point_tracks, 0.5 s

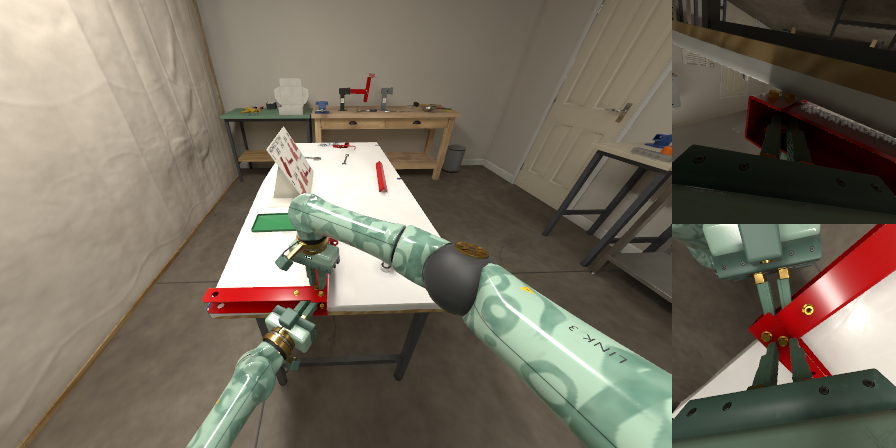R -48 150 577, 3 83 56, -90 -22 38, 17. L -56 191 584, 49 -50 71, -87 -25 43, 10. Base. Head 0 35. Camera 533, 0 -82 -57
0: (312.3, 245.1, 0.510)
1: (322.7, 283.6, 0.570)
2: (310.3, 279.0, 0.584)
10: (283.3, 335.7, 0.498)
11: (308.8, 294.0, 0.590)
12: (318.3, 298.4, 0.577)
base: (0.000, 0.000, 0.000)
head: (0.001, 0.612)

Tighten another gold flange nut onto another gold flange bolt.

0: (310.9, 245.3, 0.510)
1: (322.0, 280.4, 0.579)
2: (307.8, 282.4, 0.575)
10: (283.2, 335.8, 0.498)
11: (310.3, 294.7, 0.588)
12: (316.6, 297.6, 0.579)
